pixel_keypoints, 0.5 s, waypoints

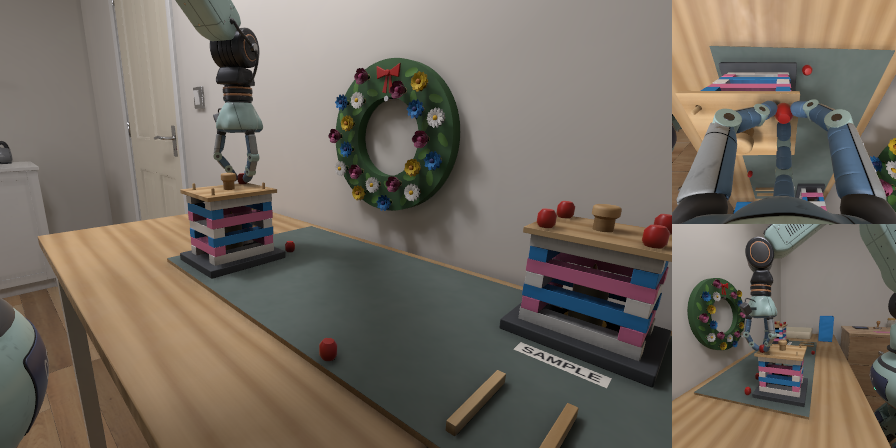R -203 -108 808, -1 97 26, 97 -6 25, 18, tips 0 -18 147, 15 9 147, -14 8 147. Base. Camera 283, 1 -97 -25

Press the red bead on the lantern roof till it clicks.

R407322511403407509417406504t500499500i501501500m499501500 B500500500
